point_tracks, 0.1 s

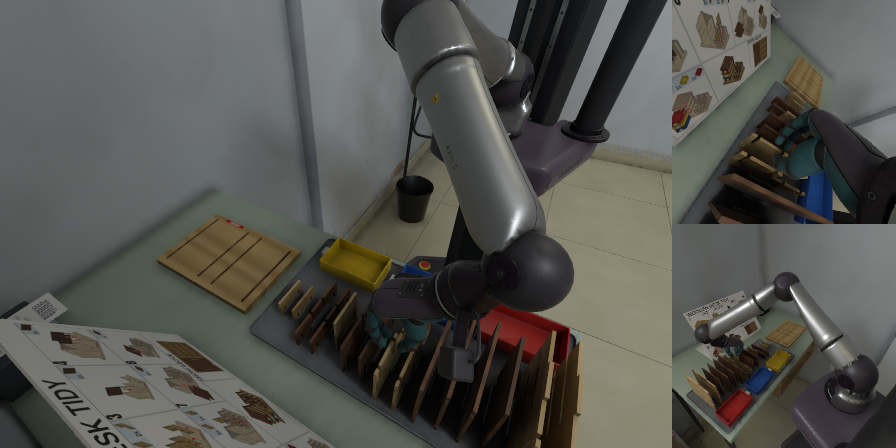R 85 173 488, 5 75 66, -85 -32 42, 14, tips 15 33 124, 24 62 125, 6 61 126, -10 40 66, -21 39 60. Base. Camera 558, -5 -75 -66
0: (399.0, 289.3, 0.409)
1: (403.0, 344.9, 0.481)
2: (382.1, 334.3, 0.495)
3: (0.015, 0.033, 0.124)
4: (0.024, 0.062, 0.125)
5: (0.006, 0.061, 0.126)
6: (-0.010, 0.040, 0.066)
7: (-0.021, 0.039, 0.060)
base: (0.000, 0.000, 0.000)

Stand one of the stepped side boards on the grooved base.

0: (397.5, 295.2, 0.417)
1: (401.6, 349.1, 0.489)
2: (381.0, 338.5, 0.503)
5: (0.006, 0.060, 0.125)
6: (-0.010, 0.041, 0.066)
